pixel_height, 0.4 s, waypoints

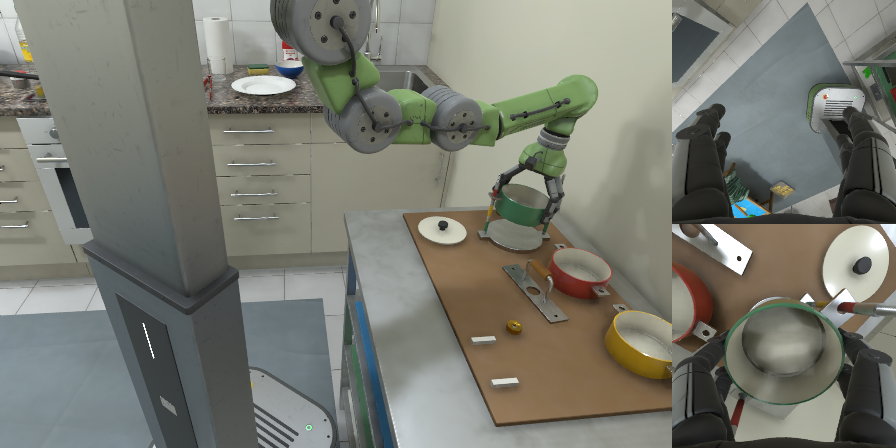R 451 519 880, -14 99 -1, -72 -10 69, 104, tips 18 -60 148, 18 60 148, -18 61 148, -18 -60 148. L -450 433 1236, 0 100 0, 83 0 -55, 126, tips 18 74 147, 18 -74 147, -18 -74 147, -18 74 147. Base. Camera 629, 2 56 83, 100 -3 0

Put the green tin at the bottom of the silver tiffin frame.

R521204106500500500485t499517501i501473502m501471501r501529501 L174105195500500500500 B500500500
